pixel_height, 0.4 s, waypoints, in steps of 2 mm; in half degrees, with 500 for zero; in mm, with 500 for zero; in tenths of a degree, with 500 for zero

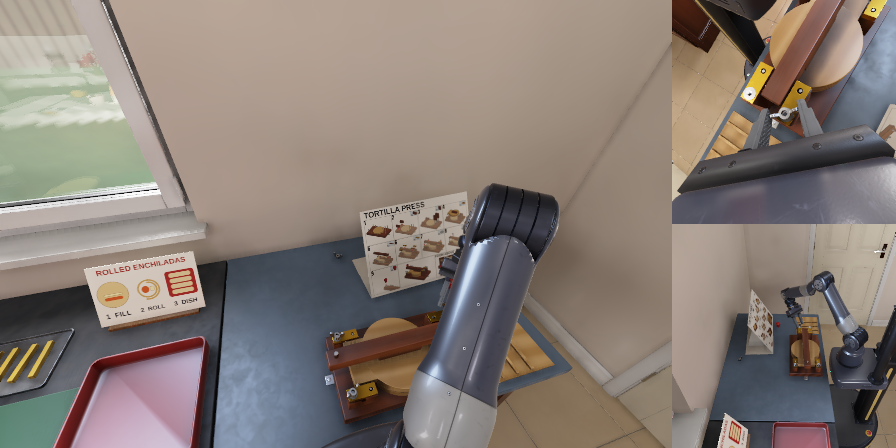R 306 610 427, -30 82 -49, -86 -1 51, 39. Base. Camera 1566, 0 61 79, 100 0 0

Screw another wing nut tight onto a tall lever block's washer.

R449306475500500500489 B500500500
